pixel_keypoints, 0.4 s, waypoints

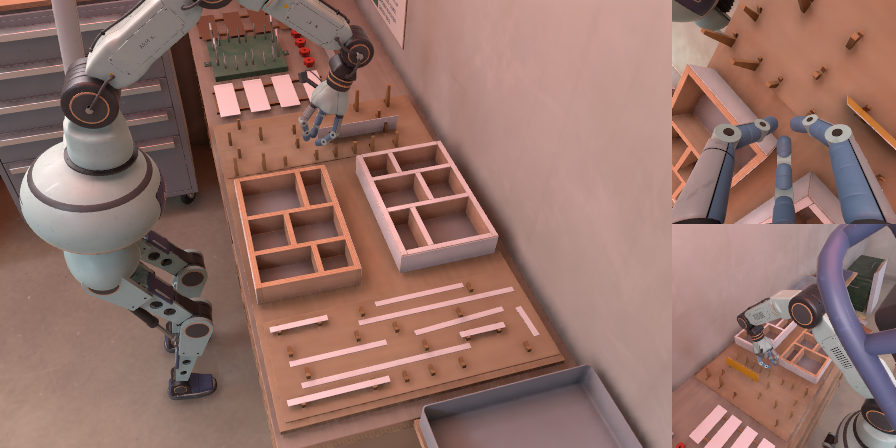R -55 -216 1570, -39 72 57, 82 -1 57, 18, tips 0 -17 147, 15 9 147, -15 9 147. Base. Camera 1079, 0 -70 -72

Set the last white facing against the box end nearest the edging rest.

R508304501483354517497363507t500500500i500500500m500500500 B500500500
